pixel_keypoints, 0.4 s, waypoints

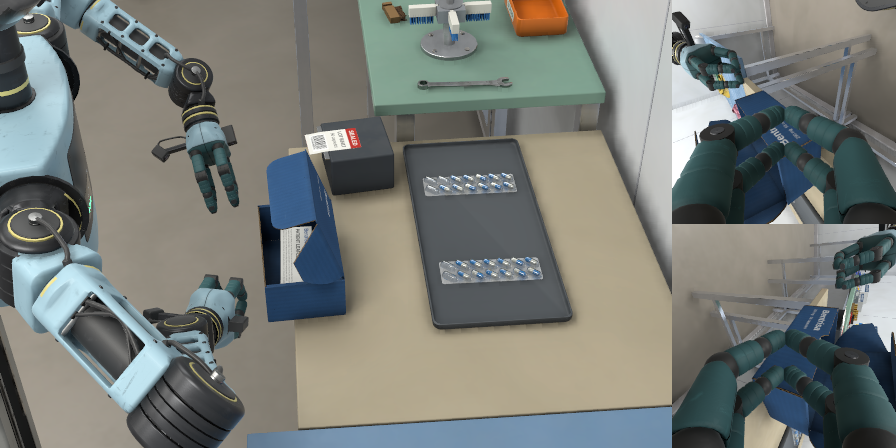R -158 112 1626, 17 -21 96, 5 -97 -22, 0, tips 18 -5 131, 19 8 131, -19 6 130, -19 -7 130. L -185 -38 1788, 28 90 -33, 9 31 94, 0, tips 19 7 130, 19 -6 130, -19 -6 130, -19 7 130. Base. Camera 1961, -3 -78 -63

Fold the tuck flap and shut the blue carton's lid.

R381624522403600520403582520t500503499i500497498m500497498r500503499 L373414487395514486396504484t500499499i500503499m500504499r500497499 B500500500
